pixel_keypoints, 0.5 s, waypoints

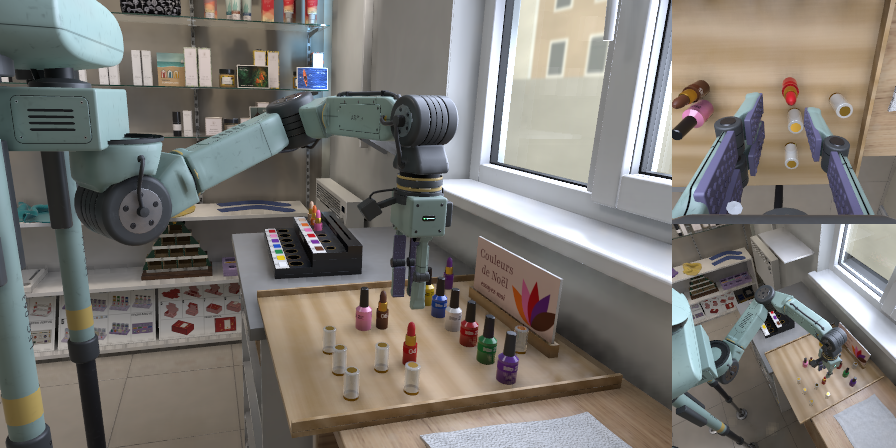R 112 98 728, -3 97 26, 21 26 -94, 35. Base. Camera 402, 2 -97 -25

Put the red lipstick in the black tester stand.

R581498498569604497582626497 B500500500
